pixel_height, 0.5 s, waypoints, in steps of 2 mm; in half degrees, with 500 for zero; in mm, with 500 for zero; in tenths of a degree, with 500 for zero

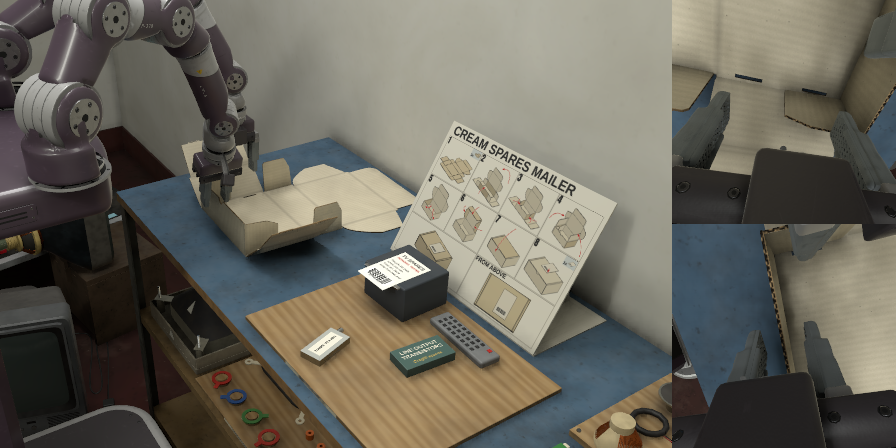R -259 842 1566, -16 95 26, 86 0 50, 36. L -231 828 1674, -3 100 -1, -84 -3 -55, 94. Base. Camera 1673, 0 50 86, 100 -1 0

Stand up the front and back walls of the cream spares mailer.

R214196415500500500464 L231172418501500497501 B500500500
